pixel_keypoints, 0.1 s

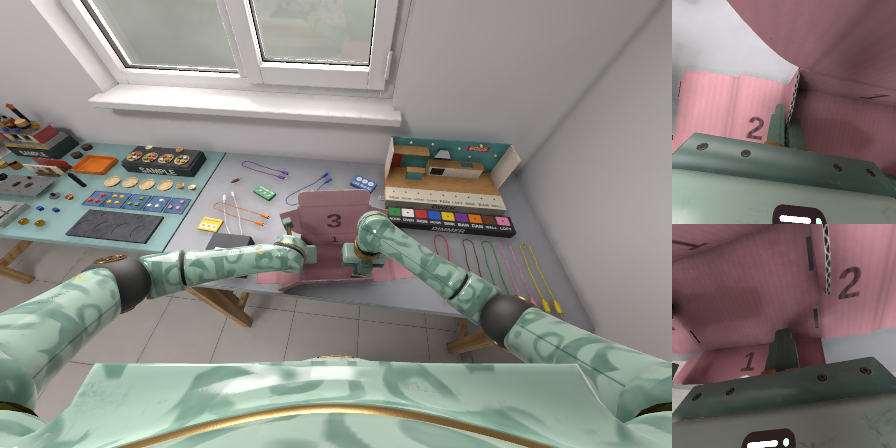R 59 142 667, -14 61 78, 99 5 14, 0. L -109 97 712, 0 13 99, 100 -1 0, 2. Base. Head 0 54. Camera 652, 0 -58 -81

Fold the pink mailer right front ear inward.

R532519468518553476526553475 L458546517468546514464546514 B500500500 E501500
